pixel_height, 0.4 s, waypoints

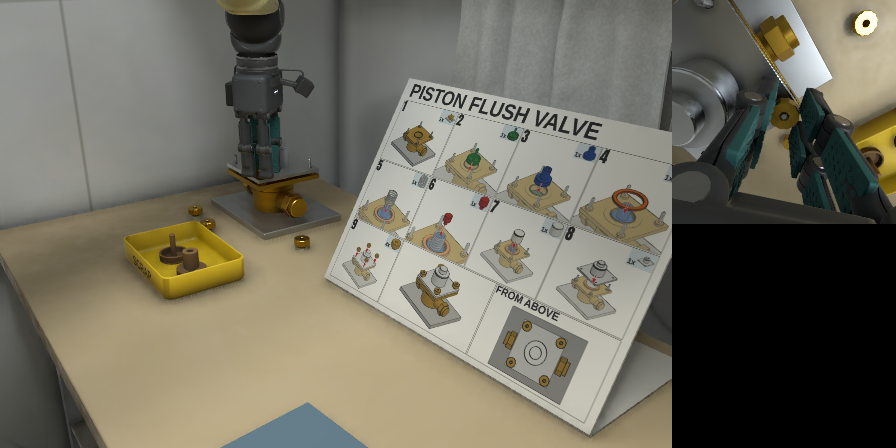R -122 327 1051, -1 100 0, -26 0 -96, 21. Camera 437, 0 38 92, 100 0 0

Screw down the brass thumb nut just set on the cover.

R260163109500498500515
